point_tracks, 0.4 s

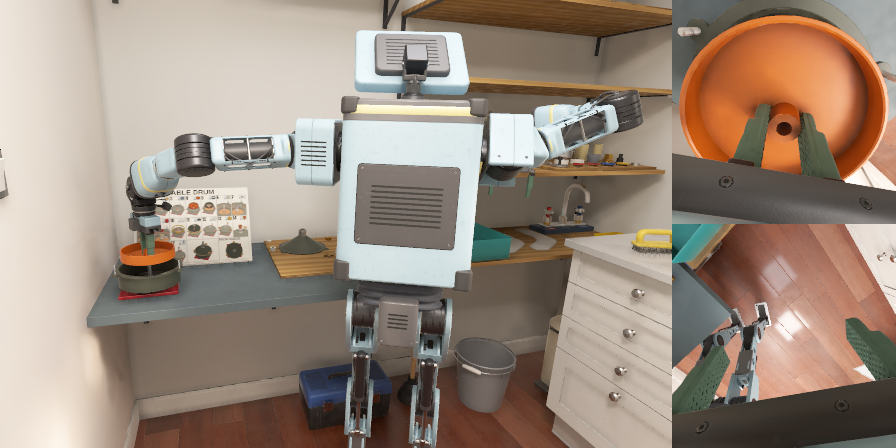R 594 -108 1434, -3 97 25, 99 7 -16, 110. L -597 87 1328, -2 97 25, 75 18 -64, 27. Base. Camera 1359, 3 -97 -25
0: (512.7, 156.4, 1.403)
1: (488.3, 190.6, 1.444)
2: (528.2, 192.7, 1.423)
10: (143.7, 213.6, 1.298)
11: (150.5, 252.1, 1.313)
12: (143.7, 248.8, 1.343)
base: (0.000, 0.000, 0.000)

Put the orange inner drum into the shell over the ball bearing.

0: (512.8, 156.3, 1.403)
1: (488.4, 190.5, 1.444)
2: (528.2, 192.6, 1.423)
10: (145.3, 226.4, 1.309)
11: (151.1, 264.0, 1.328)
12: (146.2, 261.4, 1.349)
